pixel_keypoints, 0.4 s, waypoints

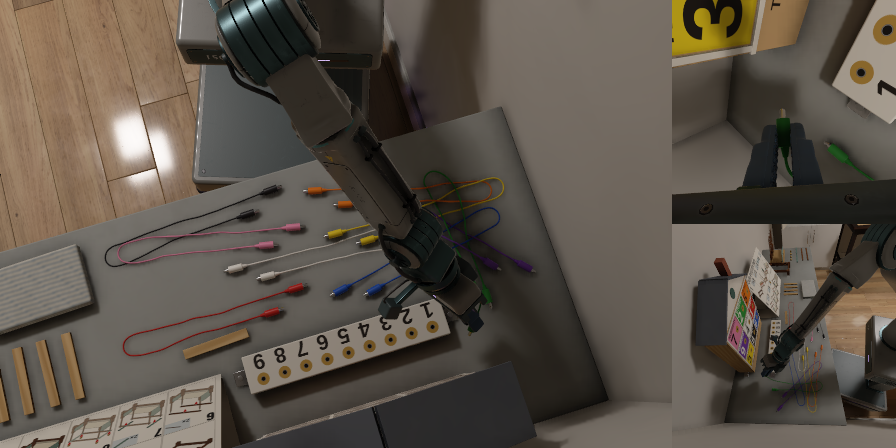R 210 149 1208, 48 59 65, -52 -40 75, 10. Camera 1309, -1 -21 -98

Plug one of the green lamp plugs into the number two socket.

R582566499622646487622632481
